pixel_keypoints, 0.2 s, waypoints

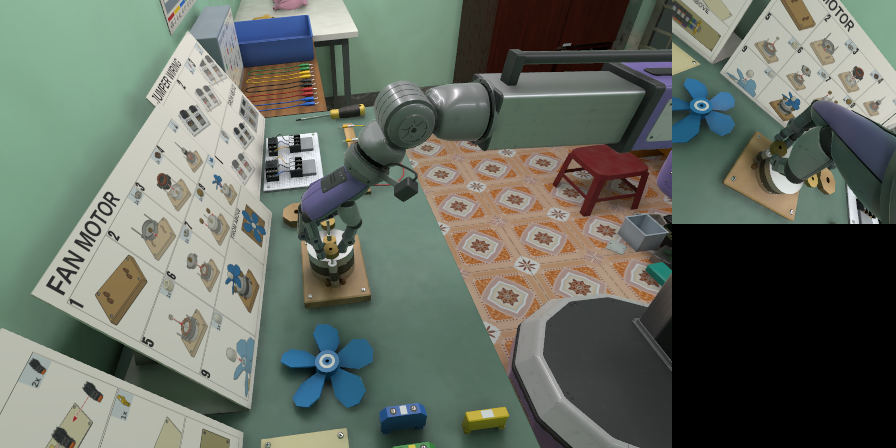R -9 36 627, 7 75 65, -99 12 -3, 17, tips 15 30 122, 24 63 123, 7 62 122, -8 28 64, -17 31 56. Base. Camera 538, -7 -76 -65

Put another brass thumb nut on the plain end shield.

R487441502500534502487536503t502516494i499491498m500493497r500500499l501501501
